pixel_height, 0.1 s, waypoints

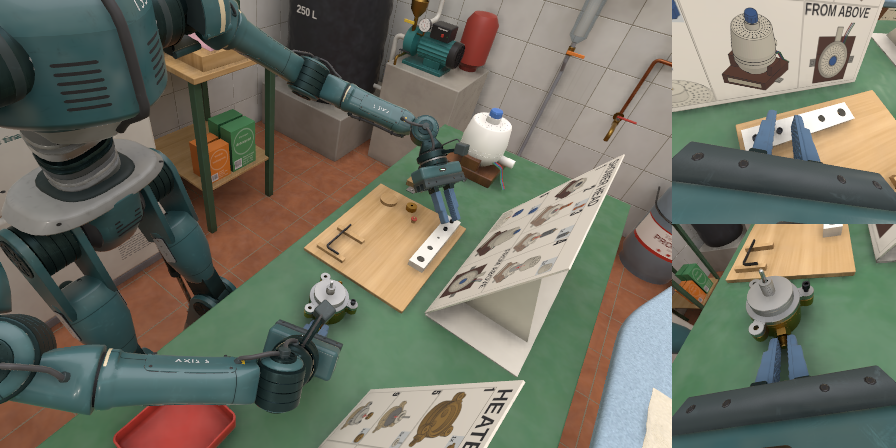R 43 634 398, 27 60 75, 94 0 -34, 11. L 332 589 685, 34 61 -72, -91 0 -42, 22. Base. Camera 652, 8 68 73, 99 -12 0

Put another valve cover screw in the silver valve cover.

R317329018499501500489 L448217059500500500500 B500499500
